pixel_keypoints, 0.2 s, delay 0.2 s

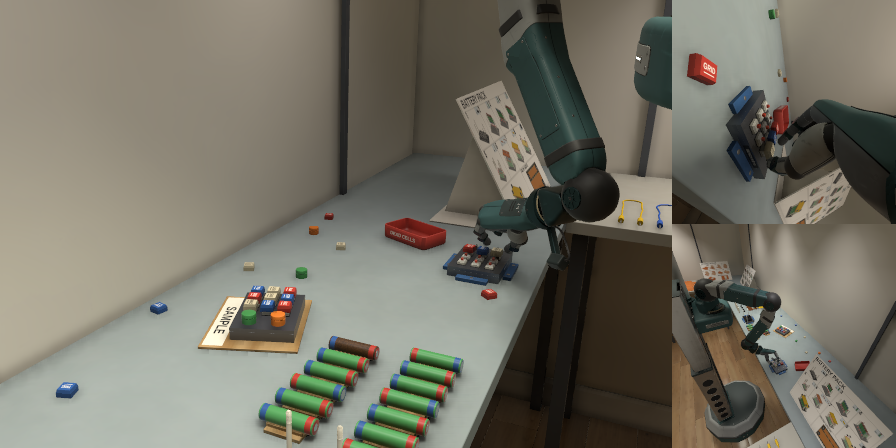R 281 34 1108, 15 48 86, -88 -34 34, 12, tips 15 27 124, 15 66 126, 7 44 74. Base. Camera 426, 1 -95 -31

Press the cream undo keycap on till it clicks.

R662445520666524500647511507t500500500i500501500m500500500 B500500500
